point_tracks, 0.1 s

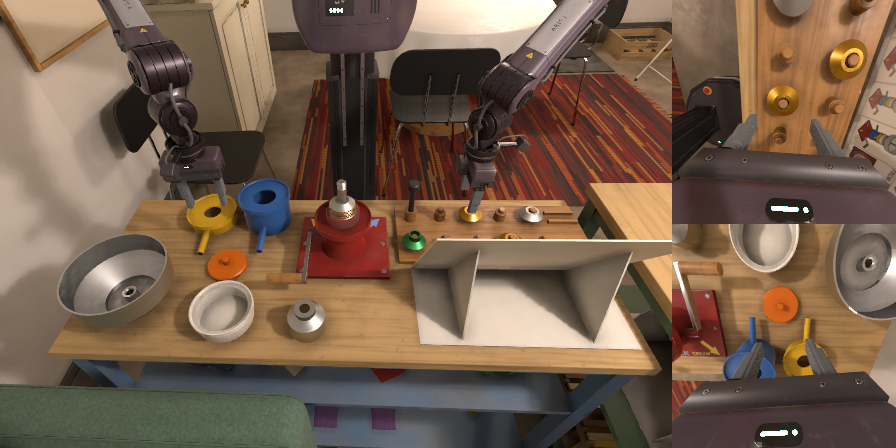R -278 -51 807, 4 71 71, -100 8 -1, 60. L 326 -67 919, 4 71 71, -4 71 -71, 76. Base. Camera 691, -4 -71 -70
0: (188.0, 152.8, 0.723)
1: (224.5, 198.1, 0.808)
2: (187.3, 200.9, 0.807)
10: (479.1, 154.7, 0.834)
11: (472.0, 208.9, 0.885)
12: (463.9, 183.2, 0.953)
base: (0.000, 0.000, 0.000)

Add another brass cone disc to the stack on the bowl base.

0: (187.9, 153.1, 0.723)
1: (224.5, 198.3, 0.808)
2: (187.3, 201.1, 0.807)
10: (484.8, 157.7, 0.845)
11: (477.7, 211.1, 0.895)
12: (469.2, 185.5, 0.963)
